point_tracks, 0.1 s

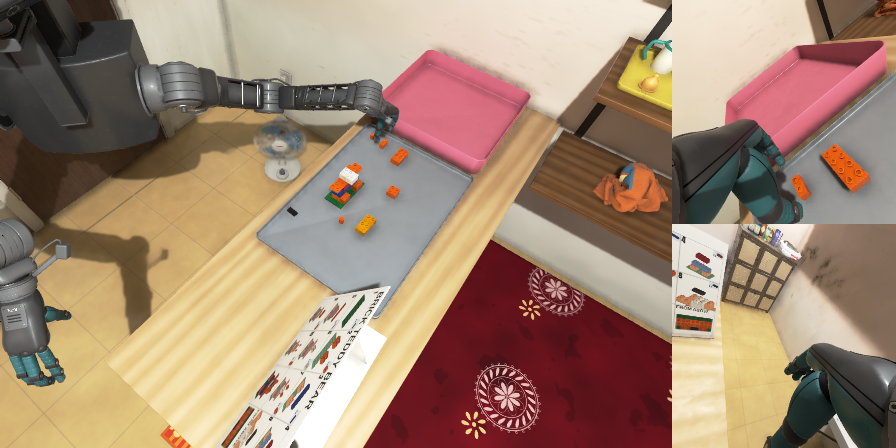R -510 225 742, -5 55 83, 21 82 -53, 96, tips 15 -12 123, 21 106 124, 4 106 125, -13 107 122. L 160 -301 1316, -6 55 83, -68 60 -44, 33, tips 15 -14 124, 15 -80 126, 6 -44 74, -10 -40 66. Base. Camera 1781, 5 -55 -83
0: (21.1, 322.3, 0.642)
1: (64.6, 315.0, 0.773)
2: (54.8, 376.6, 0.711)
3: (0.015, -0.012, 0.123)
4: (0.021, 0.106, 0.124)
5: (0.004, 0.106, 0.125)
6: (-0.013, 0.107, 0.122)
10: (389.9, 102.4, 1.216)
11: (378.6, 135.6, 1.304)
12: (388.7, 127.6, 1.328)
13: (0.015, -0.014, 0.124)
14: (0.015, -0.080, 0.126)
15: (0.006, -0.044, 0.074)
16: (-0.010, -0.040, 0.066)
base: (0.000, 0.000, 0.000)

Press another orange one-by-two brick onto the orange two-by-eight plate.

0: (20.7, 322.3, 0.642)
1: (64.3, 314.9, 0.773)
2: (54.4, 376.5, 0.711)
10: (390.6, 105.2, 1.237)
11: (380.2, 138.0, 1.325)
12: (389.0, 129.2, 1.350)
15: (0.006, -0.043, 0.074)
